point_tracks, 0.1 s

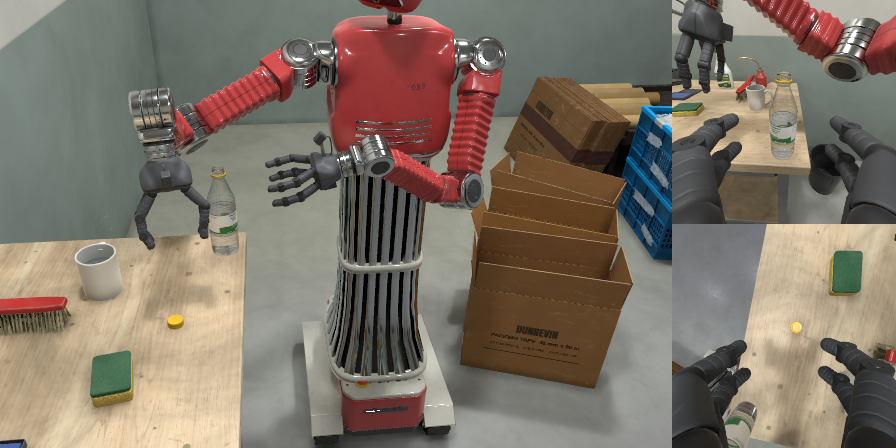R -303 21 1123, 10 95 28, -94 18 -28, 82, tips 18 -49 146, 18 49 147, -18 49 147, -18 -49 147. L -138 -93 1325, -97 26 -2, -15 -52 84, 102, tips 18 59 146, 18 -59 147, -18 -59 147, -18 59 147. Camera 790, 1 -85 -53
0: (163.9, 172.0, 1.090)
1: (202.4, 228.9, 1.138)
2: (147.8, 239.0, 1.109)
3: (0.018, -0.049, 0.146)
4: (0.018, 0.049, 0.147)
5: (-0.018, 0.049, 0.147)
6: (-0.018, -0.049, 0.147)
10: (325.4, 168.1, 1.328)
11: (271.9, 169.7, 1.377)
12: (275.5, 194.7, 1.274)
13: (0.018, 0.059, 0.146)
14: (0.018, -0.059, 0.147)
15: (-0.018, -0.059, 0.147)
16: (-0.018, 0.059, 0.147)

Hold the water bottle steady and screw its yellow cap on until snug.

0: (161.1, 194.7, 1.067)
1: (198.8, 249.3, 1.129)
2: (143.2, 259.1, 1.101)
3: (0.018, -0.050, 0.146)
4: (0.018, 0.048, 0.146)
5: (-0.018, 0.049, 0.146)
10: (313.3, 177.5, 1.338)
11: (260.5, 179.1, 1.387)
12: (263.5, 204.7, 1.284)
